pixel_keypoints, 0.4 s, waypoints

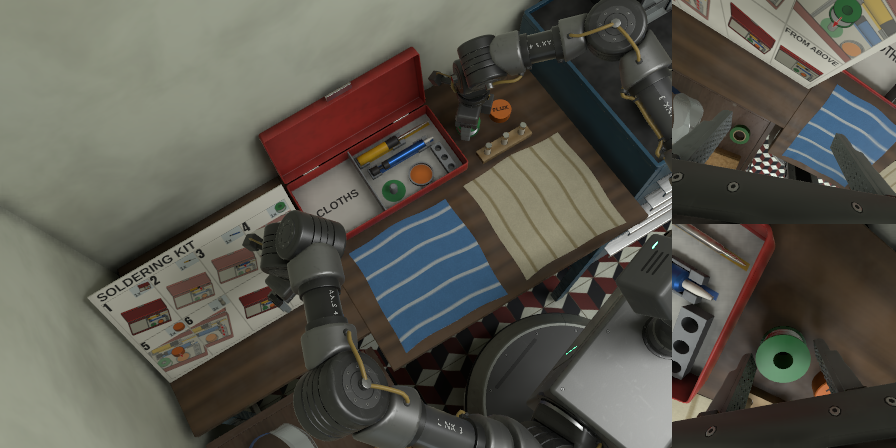R 304 -234 1537, 13 33 94, 26 -92 29, 65. L -54 109 1254, 13 33 94, 66 -73 16, 110. Base. Camera 1428, -13 -33 -94

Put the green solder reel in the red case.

R634307500628366502634327498 L458560500493547500447624500 B500500500
